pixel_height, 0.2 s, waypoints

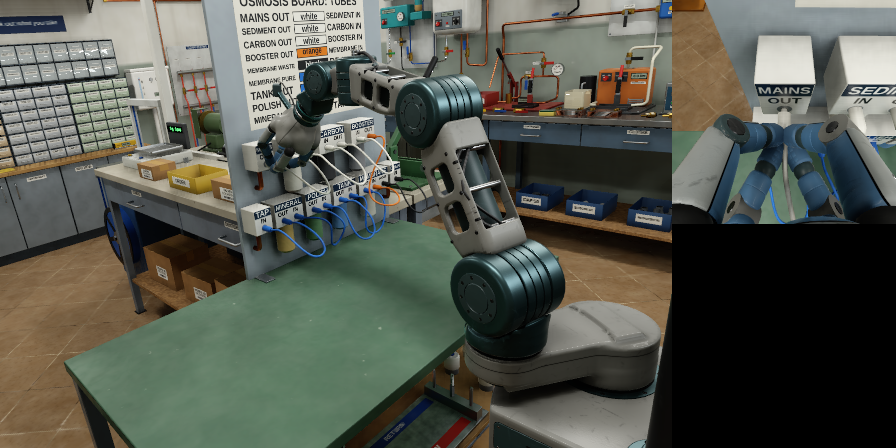R -154 236 1087, -51 68 52, 84 52 16, 6, tips 0 -12 156, 11 0 156, 0 13 160, -11 0 159. Base. Camera 538, -3 34 94, 100 8 0

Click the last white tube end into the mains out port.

R274161303500500500494t500503498i495500498m500487493r513500493 B500500500
